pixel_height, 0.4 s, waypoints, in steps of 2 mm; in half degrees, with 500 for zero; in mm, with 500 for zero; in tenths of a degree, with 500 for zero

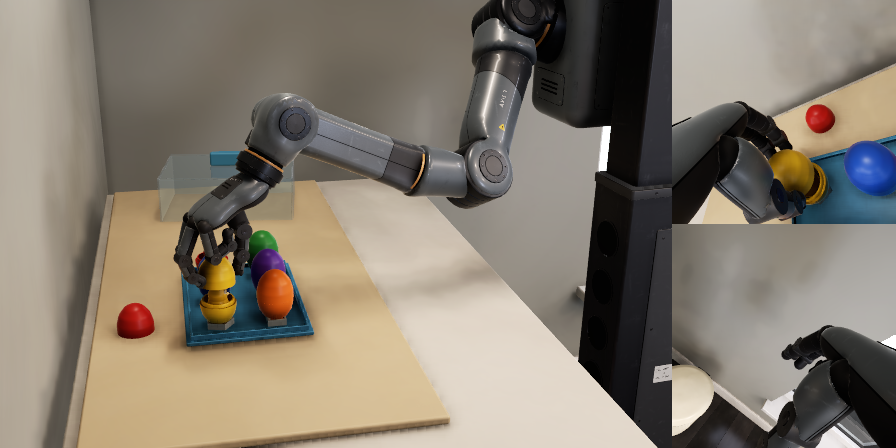R 578 396 1959, 0 100 0, -27 0 96, 96, tips 17 -13 122, 29 106 123, 6 107 125, -18 107 121. L -163 463 1091, 0 100 0, 85 0 53, 43, tips 16 -17 123, 26 -77 125, 6 -76 124, -13 -42 57. Base. Camera 1386, 0 34 94, 100 1 0

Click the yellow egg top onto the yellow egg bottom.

R593088495t500500500i500500500r500500500 L216277455501500500485t502485497i499509499m500507498r500500500 B500500500
